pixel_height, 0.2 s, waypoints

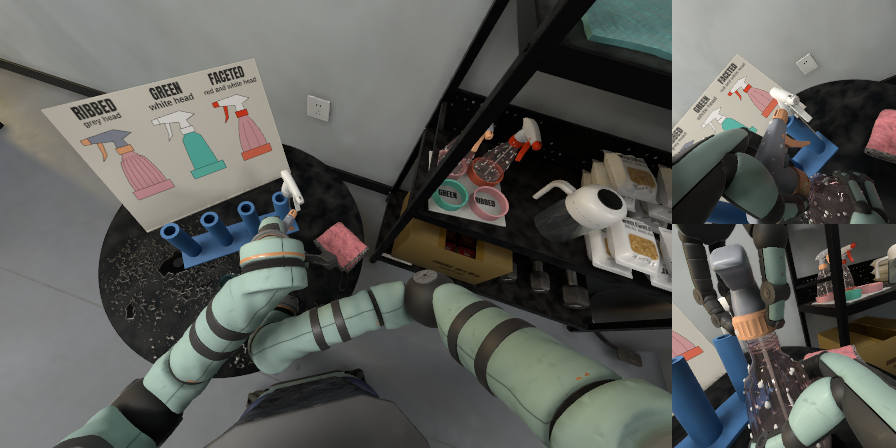R -72 568 180, -49 50 71, 83 0 56, 61, tips 13 3 105, 17 75 105, 3 79 105. L -68 473 177, 1 100 1, 36 1 -93, 27, tips 13 -19 104, 18 -58 105, 3 -58 105. Base. Head -12 34. Camera 636, 9 90 44, 99 -10 0

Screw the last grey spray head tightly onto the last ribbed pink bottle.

R281257067500500500485t501526498i499482499m500489500 L279245157500509500485t502473491i498517494m501511496 B500500500
